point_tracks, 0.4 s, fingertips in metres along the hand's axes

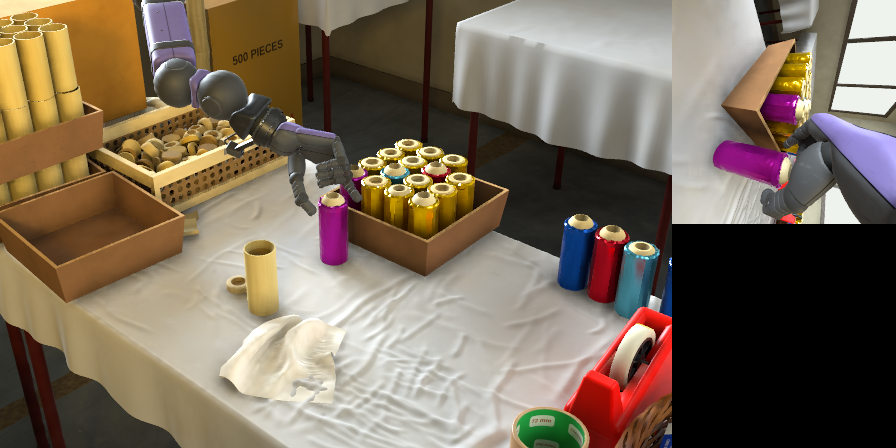R -4 -37 1331, 36 90 -25, 88 -25 40, 39, tips 15 8 122, 16 87 123, 6 36 87, -9 31 78, -18 32 70. Base. Camera 739, -2 -86 -50
0: (305.0, 131.6, 1.360)
1: (315.7, 203.8, 1.319)
2: (349.3, 194.8, 1.342)
3 thumb: (0.015, 0.008, 0.122)
4 index: (0.016, 0.087, 0.123)
5 middle: (0.006, 0.036, 0.087)
6 ring: (-0.009, 0.031, 0.078)
7 little: (-0.018, 0.032, 0.070)
base: (0.000, 0.000, 0.000)

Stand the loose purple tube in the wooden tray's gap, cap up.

0: (304.9, 131.5, 1.361)
1: (318.3, 203.0, 1.321)
2: (346.2, 195.6, 1.341)
3 thumb: (0.015, 0.017, 0.122)
4 index: (0.016, 0.074, 0.124)
7 little: (-0.017, 0.032, 0.071)
